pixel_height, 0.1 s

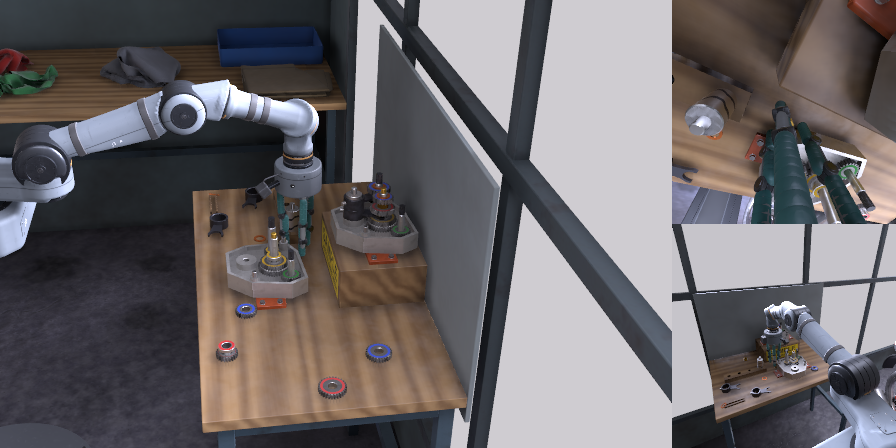R -62 984 1643, 0 100 0, 98 0 -20, 39. Base. Camera 1020, 1 49 87, 100 -2 0

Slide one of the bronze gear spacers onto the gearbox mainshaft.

R297248023
